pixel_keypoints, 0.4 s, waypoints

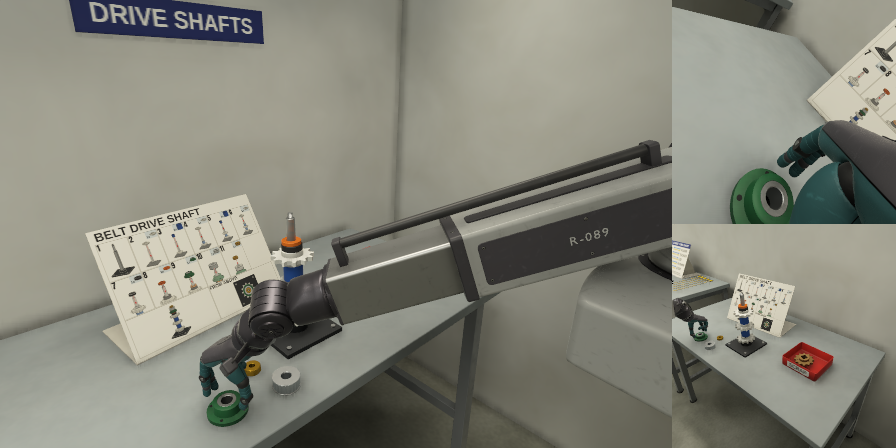R -196 305 716, 2 94 34, -87 -15 48, 64, tips 15 8 122, 24 87 123, 6 87 122, -9 31 78, -18 32 70. Base. Camera 560, -1 -94 -33

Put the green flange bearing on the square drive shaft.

R383678507408773509376749505t500501500i500498500m500498500r500499499l500500501 B500500500
